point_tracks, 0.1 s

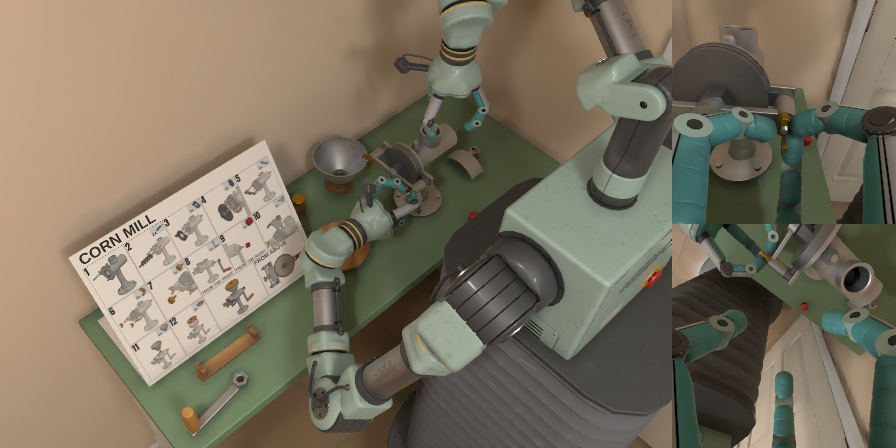R 200 -188 1276, 0 62 79, 65 -59 47, 68, tips 0 -42 146, 37 21 146, -36 21 147. L 153 -66 1410, 75 -52 41, 54 11 -83, 10, tips 0 14 130, 7 -11 132, -12 1 131. Base. Camera 1227, 0 -62 -79
0: (453.7, 68.2, 1.181)
1: (430.4, 133.0, 1.255)
2: (458.5, 107.6, 1.297)
3: (0.000, -0.042, 0.146)
4: (0.037, 0.021, 0.146)
5: (-0.036, 0.021, 0.147)
10: (367.5, 221.6, 1.361)
11: (415.6, 191.1, 1.398)
12: (406.1, 190.0, 1.423)
13: (0.000, 0.014, 0.130)
14: (0.007, -0.011, 0.132)
15: (-0.012, 0.001, 0.131)
base: (0.000, 0.000, 0.000)

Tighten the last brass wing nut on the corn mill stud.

0: (453.7, 68.4, 1.181)
1: (430.4, 133.1, 1.255)
2: (458.5, 107.6, 1.296)
5: (-0.036, 0.021, 0.146)
10: (367.3, 221.5, 1.360)
11: (414.0, 190.4, 1.399)
12: (408.1, 190.5, 1.417)
13: (0.000, 0.013, 0.129)
14: (0.005, -0.008, 0.130)
15: (-0.008, 0.001, 0.129)
